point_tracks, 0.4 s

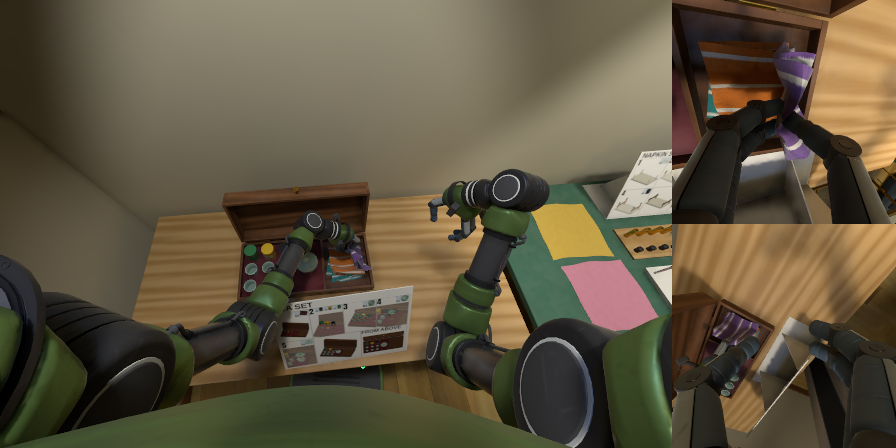R 293 4 719, 0 50 87, 67 65 -37, 49, tips 0 -33 145, 12 33 147, -12 33 147. L 51 87 989, 30 44 84, 95 -23 -22, 0, tips 0 6 144, 12 -8 147, -12 -8 147. Base. Head 3 60. Camera 1030, 0 -50 -87
0: (462.2, 198.9, 0.615)
1: (433.5, 216.4, 0.732)
2: (454.4, 233.0, 0.707)
3: (0.000, -0.033, 0.145)
4: (0.012, 0.033, 0.147)
5: (-0.012, 0.033, 0.147)
10: (339.3, 233.2, 0.888)
11: (351.3, 245.9, 0.987)
12: (346.1, 247.1, 0.991)
13: (0.000, 0.006, 0.144)
14: (0.012, -0.008, 0.147)
15: (-0.012, -0.008, 0.147)
base: (0.000, 0.000, 0.000)
head: (0.051, 1.051)

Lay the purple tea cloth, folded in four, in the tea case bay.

10: (332.7, 237.5, 0.909)
11: (343.0, 250.1, 1.010)
12: (337.9, 251.1, 1.013)
13: (0.000, -0.019, 0.129)
14: (0.012, 0.014, 0.136)
15: (-0.012, 0.013, 0.135)
head: (0.052, 1.050)
